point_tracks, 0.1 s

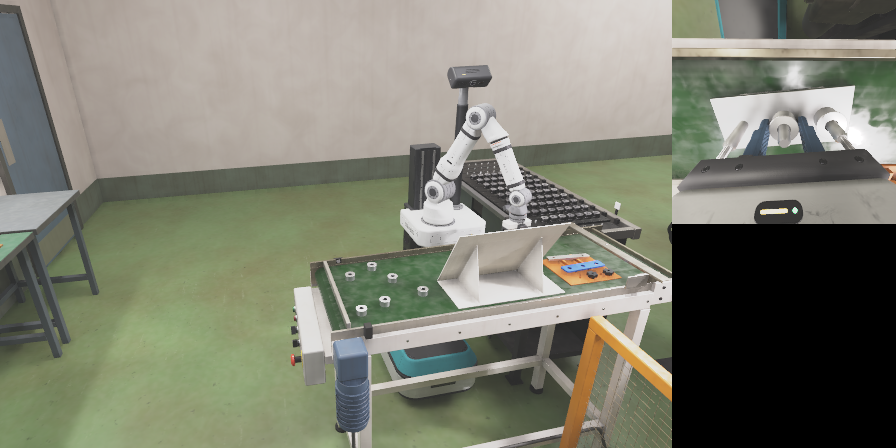R 768 94 1933, 4 91 40, 96 -15 25, 40. Base. Camera 932, -3 -91 -41
0: (516.2, 219.2, 1.885)
1: (506.7, 245.9, 1.926)
2: (518.6, 243.6, 1.941)
base: (0.000, 0.000, 0.000)

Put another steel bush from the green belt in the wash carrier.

0: (516.2, 219.5, 1.885)
1: (505.3, 246.4, 1.924)
2: (520.0, 243.6, 1.943)
